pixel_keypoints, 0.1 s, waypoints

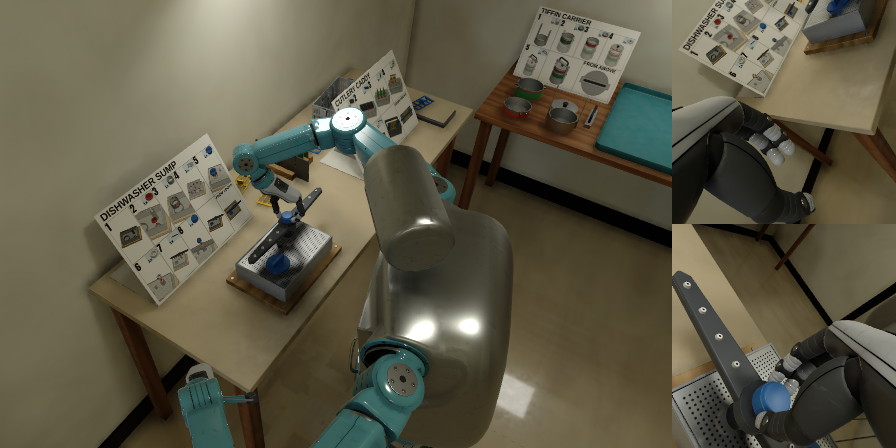R -137 -24 1547, -4 70 71, 98 16 -9, 26, tips 16 23 124, 24 65 126, 6 65 125. L -263 365 1132, -4 70 71, 41 66 -63, 42, tips 15 -19 125, 24 -76 125, 6 -75 125. Base. Camera 1241, 4 -70 -71

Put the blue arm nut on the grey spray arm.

R450439501446485500456488501t501516496i498490497m500495498 L365717501378782499369740502t500500500i500499500m500500500 B500500500
